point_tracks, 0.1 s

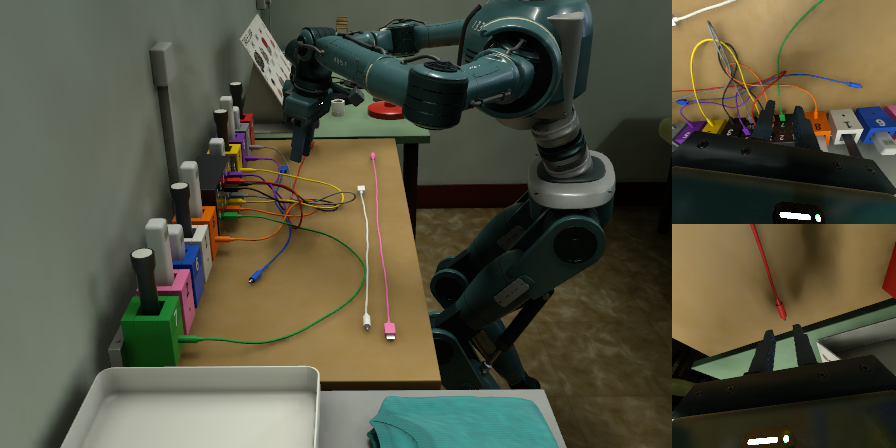R -69 -268 1874, 9 70 71, -98 -6 17, 26. L -67 -136 1344, -17 85 50, -39 41 -83, 26. Base. Camera 638, -2 -90 -43
0: (303.7, 83.7, 1.789)
1: (317.4, 122.0, 1.870)
2: (300.6, 121.4, 1.878)
10: (309.4, 91.7, 1.284)
11: (294.3, 155.2, 1.325)
12: (304.7, 147.3, 1.363)
base: (0.000, 0.000, 0.000)

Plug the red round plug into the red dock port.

0: (304.3, 85.6, 1.791)
1: (317.5, 123.8, 1.872)
2: (300.7, 123.2, 1.880)
10: (309.3, 91.8, 1.284)
11: (294.3, 155.2, 1.325)
12: (304.7, 147.4, 1.363)
